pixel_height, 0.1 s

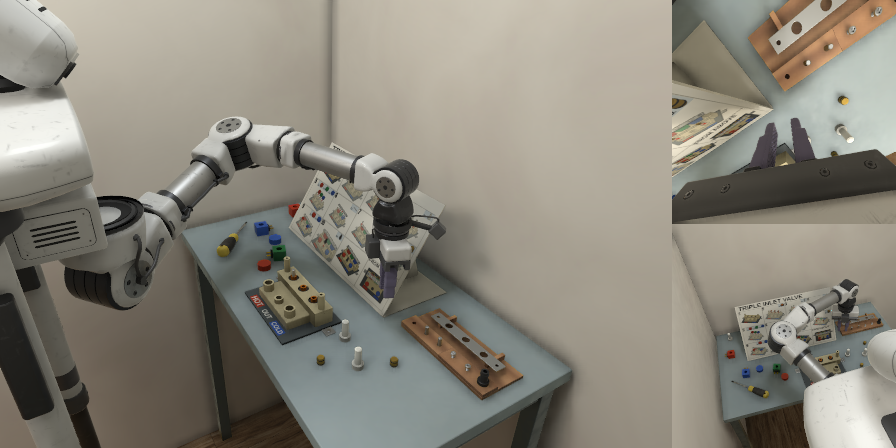R 106 554 782, -1 100 -1, 15 -1 -99, 21. Base. Camera 646, 1 47 88, 100 -1 0

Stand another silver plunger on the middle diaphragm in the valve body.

R411297085500462499500 B500500500
